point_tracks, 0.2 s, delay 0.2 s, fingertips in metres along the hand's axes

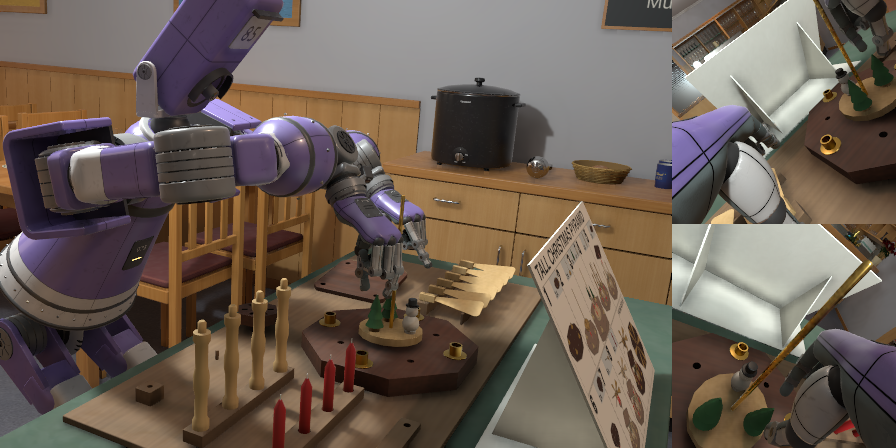R 62 95 1068, -5 98 18, 67 16 -72, 18, tips 15 24 125, 15 70 125, 7 44 74, -10 40 66. L 125 70 1280, 11 99 5, -66 3 75, 72, tips 15 12 123, 15 -106 124, 6 -44 74, -10 -40 66. Base. Camera 485, 6 -97 -25
0: (379.8, 208.0, 1.046)
1: (366.6, 282.1, 1.082)
2: (384.3, 287.8, 1.054)
3 thumb: (0.015, 0.024, 0.125)
4 index: (0.015, 0.070, 0.125)
5 middle: (0.007, 0.044, 0.074)
6 ring: (-0.010, 0.040, 0.066)
10: (395.7, 196.1, 1.274)
11: (384.8, 260.5, 1.315)
12: (421.4, 260.9, 1.246)
13 thumb: (0.015, 0.012, 0.123)
14 index: (0.015, -0.106, 0.124)
15 middle: (0.006, -0.044, 0.074)
16 ring: (-0.010, -0.040, 0.066)
base: (0.000, 0.000, 0.000)

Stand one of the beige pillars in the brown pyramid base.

0: (341.9, 170.3, 0.989)
1: (328.4, 249.1, 1.027)
2: (347.7, 254.5, 1.002)
10: (395.6, 196.0, 1.274)
11: (384.8, 260.5, 1.315)
12: (421.3, 260.9, 1.246)
14 index: (0.016, -0.106, 0.124)
